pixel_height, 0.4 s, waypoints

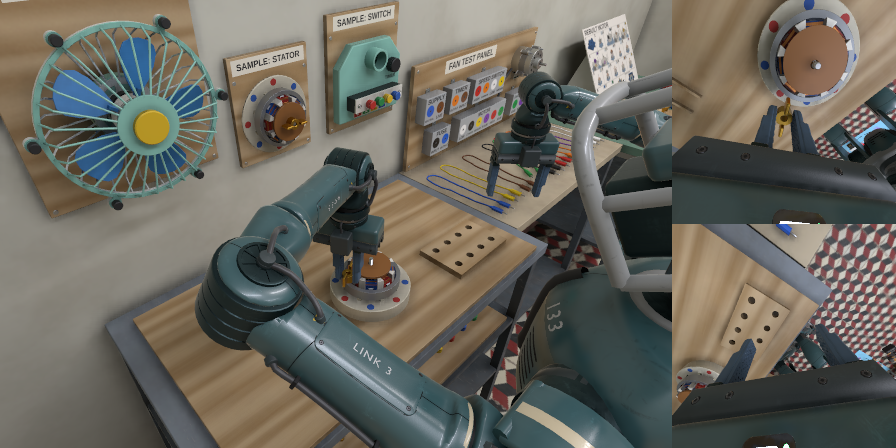R 368 484 777, 0 100 0, 100 0 -5, 84. L 15 526 571, 0 100 -1, 94 0 -35, 21. Base. Camera 642, -1 59 81, 100 1 0

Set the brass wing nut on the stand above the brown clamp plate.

R512189158500500500500 L369245135501500500479 B500500500
